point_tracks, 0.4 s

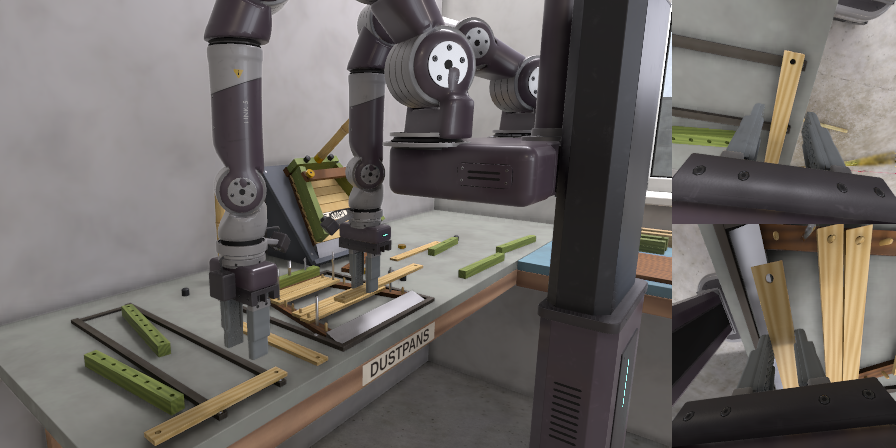R 57 120 948, 1 98 20, -76 -13 64, 26. L -130 171 680, 0 98 20, 76 13 -64, 45. Base. Camera 388, 0 -98 -20
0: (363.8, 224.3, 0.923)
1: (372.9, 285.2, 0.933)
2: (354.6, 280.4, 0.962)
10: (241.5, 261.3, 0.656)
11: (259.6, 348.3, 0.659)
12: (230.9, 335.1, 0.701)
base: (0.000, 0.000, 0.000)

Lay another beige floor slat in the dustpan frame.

0: (349.6, 234.6, 0.908)
1: (353.6, 294.9, 0.926)
2: (345.7, 292.6, 0.939)
10: (241.7, 261.4, 0.656)
11: (259.9, 348.4, 0.659)
12: (231.1, 335.2, 0.701)
